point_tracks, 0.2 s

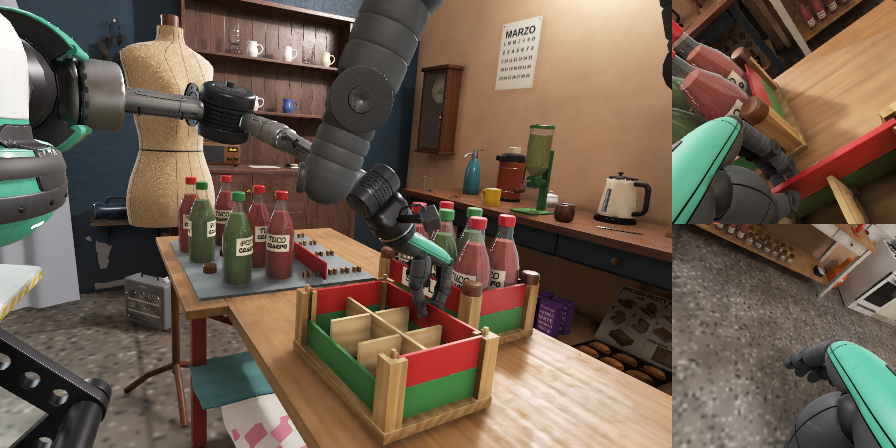R 57 -13 120, -7 97 21, 100 7 -3, 96, tips 15 -12 123, 21 106 124, 4 106 125, -13 107 122, -28 104 102. L 148 137 701, -1 98 19, -86 9 -51, 2, tips 14 -37 125, 24 -54 126, 6 -55 125, -10 -43 56, -22 -41 51. Base. Camera 368, 6 -98 -21
0: (632.6, -374.0, 0.095)
1: (331.8, 160.8, 0.122)
2: (755.5, 190.6, 0.119)
3: (0.015, -0.012, 0.123)
4: (0.021, 0.106, 0.124)
5: (0.004, 0.106, 0.125)
6: (-0.013, 0.107, 0.122)
7: (-0.028, 0.104, 0.102)
10: (430.7, 235.0, 0.678)
11: (421.4, 309.0, 0.695)
12: (431.8, 306.4, 0.706)
13: (0.014, -0.037, 0.125)
14: (0.024, -0.054, 0.126)
15: (0.006, -0.055, 0.125)
16: (-0.010, -0.043, 0.056)
17: (-0.022, -0.041, 0.051)
base: (0.000, 0.000, 0.000)

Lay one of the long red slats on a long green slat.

0: (632.3, -373.4, 0.095)
1: (331.5, 160.9, 0.122)
2: (754.9, 190.9, 0.119)
10: (430.6, 235.2, 0.677)
11: (420.9, 309.3, 0.694)
12: (432.3, 306.5, 0.707)
13: (0.014, -0.037, 0.124)
14: (0.024, -0.056, 0.126)
15: (0.006, -0.056, 0.125)
16: (-0.011, -0.042, 0.056)
